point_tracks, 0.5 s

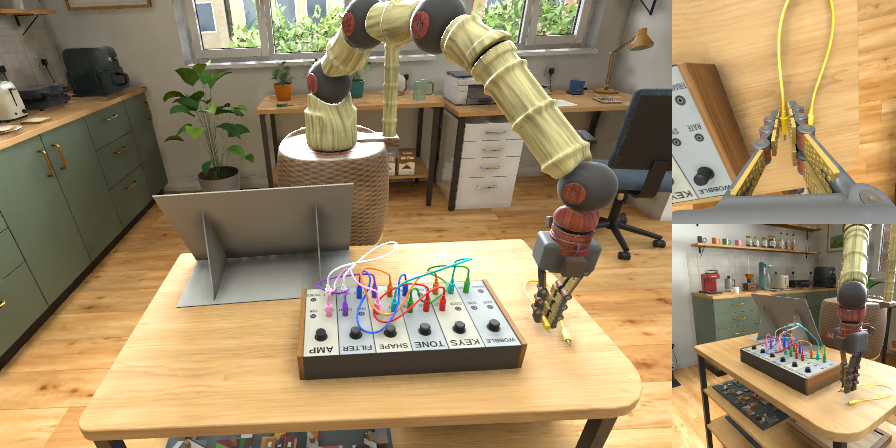R 416 178 759, 4 86 51, 99 4 -14, 10. Base. Camera 576, -4 -88 -48
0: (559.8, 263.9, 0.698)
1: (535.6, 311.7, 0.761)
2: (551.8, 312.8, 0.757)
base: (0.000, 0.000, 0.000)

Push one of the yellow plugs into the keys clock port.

0: (561.6, 236.2, 0.641)
1: (523.0, 280.9, 0.720)
2: (532.9, 276.7, 0.731)
